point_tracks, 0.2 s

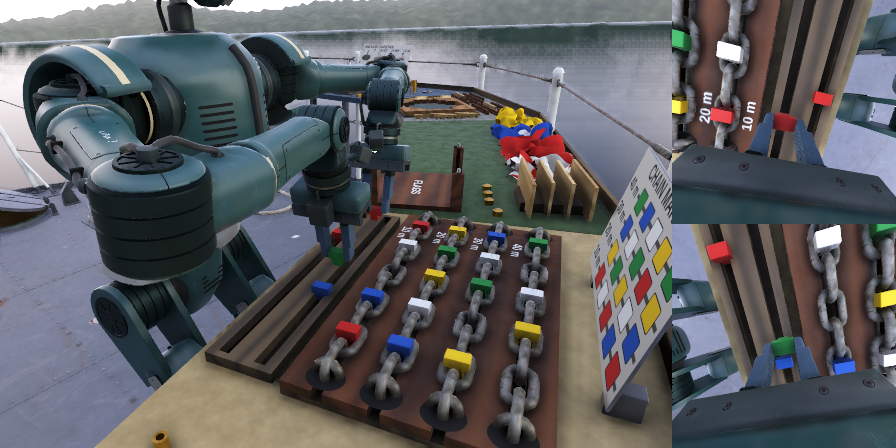R 2 42 714, 11 81 58, 91 16 -39, 29. L 79 -36 880, -6 97 23, -90 -15 40, 29. Base. Camera 399, -3 -91 -41
0: (327.8, 184.6, 0.645)
1: (323.0, 246.2, 0.724)
2: (350.5, 251.7, 0.704)
10: (379.9, 143.2, 0.852)
11: (363.5, 203.1, 0.889)
12: (386.7, 206.4, 0.870)
base: (0.000, 0.000, 0.000)

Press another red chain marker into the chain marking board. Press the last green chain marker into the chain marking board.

0: (347.3, 180.7, 0.606)
1: (343.7, 247.0, 0.682)
2: (365.4, 251.3, 0.668)
10: (382.8, 137.4, 0.821)
11: (368.7, 200.0, 0.856)
12: (386.3, 202.5, 0.842)
